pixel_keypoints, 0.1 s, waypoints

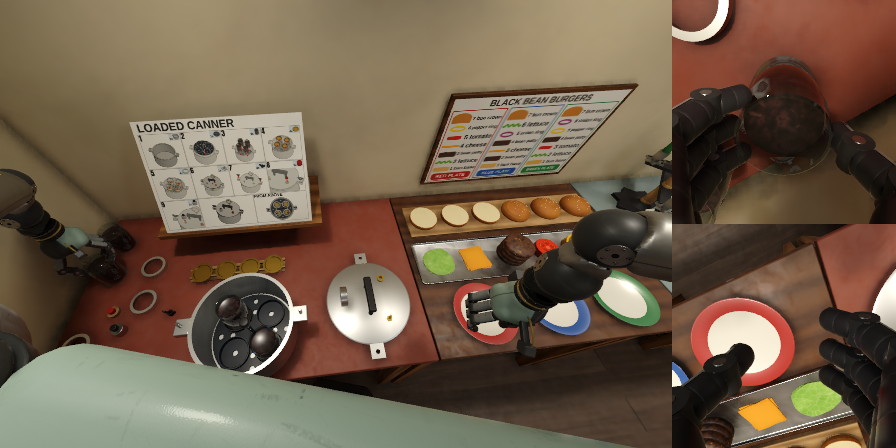R 341 212 572, 0 59 81, -98 -18 13, 45, tips 0 -30 145, 23 32 147, 0 32 147, -23 33 147. L -709 113 764, 0 60 80, -56 66 -50, 58, tips 0 38 145, 23 -30 146, 0 -38 147, -23 -30 146. Base. Camera 1594, 0 -60 -80

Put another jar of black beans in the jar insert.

R684613500666646501639637499t500500500i500500500m500500499r500501500 L221515478245563485267539476t500477495i500512498m500517497r500510498 B501500500
